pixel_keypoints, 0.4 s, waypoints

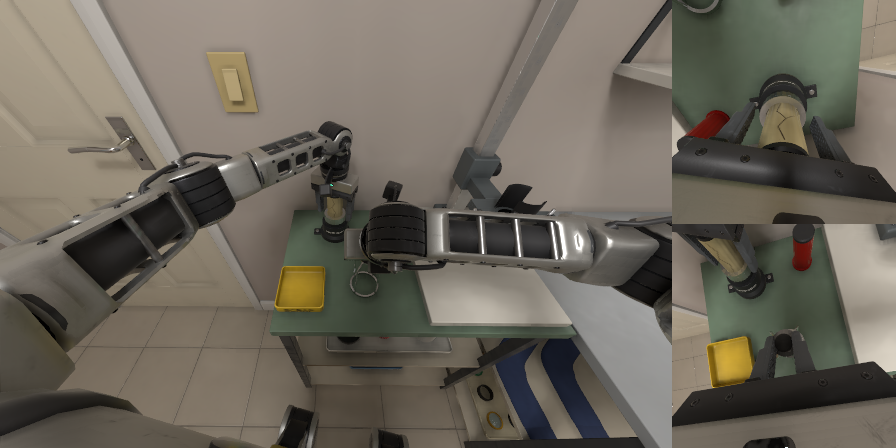R 70 56 461, 1 22 98, 100 1 -1, 22. L -4 -35 629, 0 71 71, -90 -32 31, 77. Base. Head 11 45. Camera 507, 0 -70 -71

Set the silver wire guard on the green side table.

R544528502516539501549539502 L498425499488474492508485508 B500500500 E500499
